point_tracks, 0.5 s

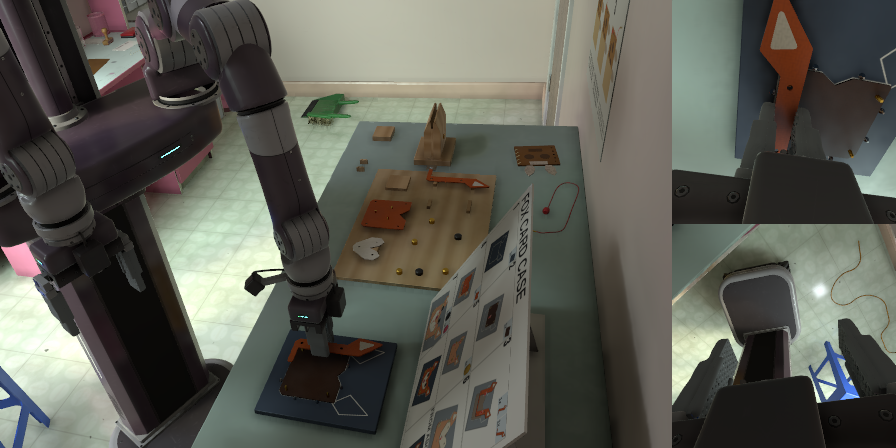R -322 108 808, 11 80 59, -65 50 -57, 94. L -22 192 945, 12 80 58, -27 59 -76, 18. Base. Camera 746, -11 -80 -59
0: (70.2, 232.4, 0.737)
1: (137.3, 278.1, 0.840)
2: (65.0, 325.8, 0.775)
10: (310.9, 286.8, 0.875)
11: (318.0, 350.4, 0.930)
12: (324.7, 333.0, 0.959)
base: (0.000, 0.000, 0.000)

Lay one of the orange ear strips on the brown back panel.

0: (70.4, 232.4, 0.737)
1: (137.4, 278.2, 0.840)
2: (65.1, 325.8, 0.775)
10: (311.5, 292.2, 0.882)
11: (319.3, 353.1, 0.940)
12: (324.5, 339.5, 0.963)
